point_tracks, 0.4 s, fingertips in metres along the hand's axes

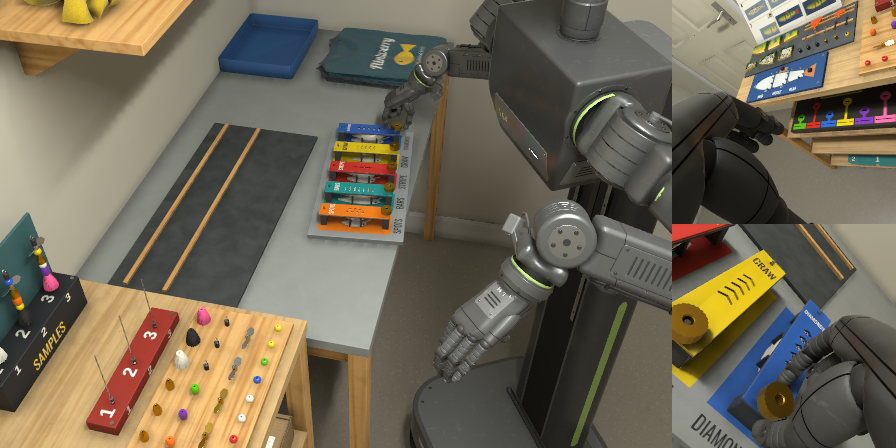R 156 -249 1879, 4 74 67, -100 -1 7, 18, tips 13 19 105, 13 62 105, 5 38 54, -9 35 47, -18 35 43. L 176 163 962, 2 74 67, 90 -31 31, 81, tips 13 10 103, 18 -89 104, 3 -90 105, -11 -90 102, -24 -88 86. Base. Camera 1963, -2 -74 -67
0: (397.2, 83.2, 1.799)
1: (404.2, 124.5, 1.878)
2: (389.1, 124.5, 1.880)
3 thumb: (0.013, 0.019, 0.105)
4 index: (0.013, 0.062, 0.105)
5 middle: (0.005, 0.038, 0.054)
6 ring: (-0.009, 0.035, 0.047)
7 little: (-0.018, 0.035, 0.043)
10: (481.3, 285.4, 0.882)
11: (503.4, 335.4, 0.977)
12: (437.8, 363.2, 0.946)
13 thumb: (0.013, 0.010, 0.103)
14 index: (0.018, -0.089, 0.104)
15 middle: (0.003, -0.090, 0.105)
16 ring: (-0.011, -0.090, 0.102)
17 little: (-0.024, -0.088, 0.086)
base: (0.000, 0.000, 0.000)

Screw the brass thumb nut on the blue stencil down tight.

0: (397.5, 82.8, 1.796)
1: (400.8, 120.5, 1.888)
2: (391.2, 127.8, 1.865)
3 thumb: (0.013, 0.018, 0.105)
5 middle: (0.005, 0.037, 0.062)
6 ring: (-0.009, 0.034, 0.055)
7 little: (-0.018, 0.034, 0.048)
10: (480.7, 285.6, 0.882)
11: (503.0, 335.6, 0.977)
12: (437.4, 363.5, 0.946)
